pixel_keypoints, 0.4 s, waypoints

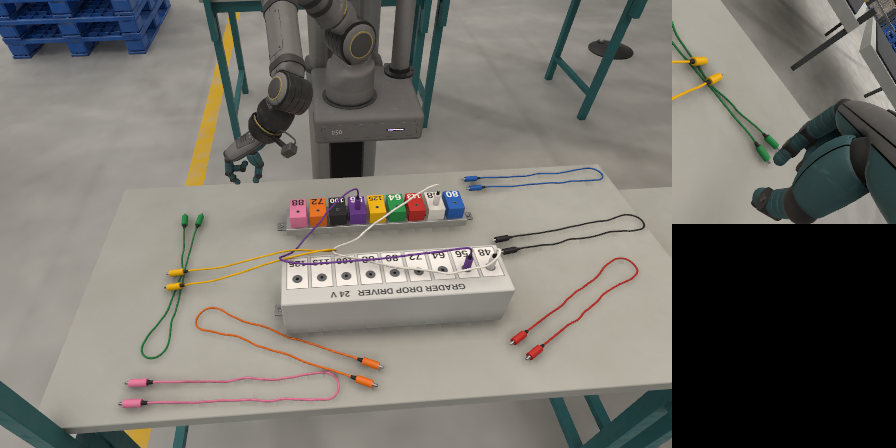R -184 -92 899, 0 63 77, -99 8 -7, 14, tips 13 21 104, 13 58 105, 5 37 62. Base. Camera 748, -1 -69 -72

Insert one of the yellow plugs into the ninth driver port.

R387421464396469484384477474t499500500i500500500m500499500 B500500500
